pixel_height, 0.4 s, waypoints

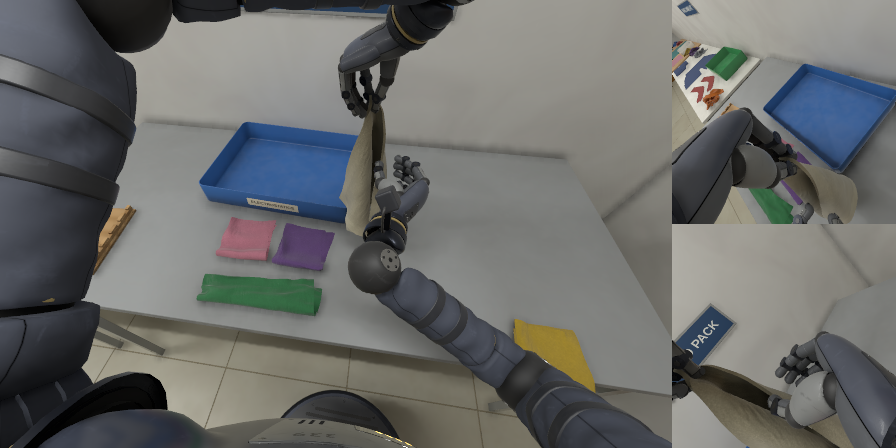R 101 334 401, -27 7 96, 96 0 27, 22, tips 15 28 124, 21 65 125, 4 66 125, -12 66 122, -28 68 109. L 59 237 444, 8 99 11, 82 -1 -57, 0, tips 15 -40 125, 22 -53 126, 4 -51 126, -13 -46 121, -28 -49 109. Base. Head 10 52. Camera 645, 0 79 61, 100 0 0

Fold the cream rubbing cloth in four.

R385156311500500500496t500504500i500498500m500499500r500499500l500501500 L370102409500500500501t501479491i498513495m500506497l500499500 B500500500 E500500
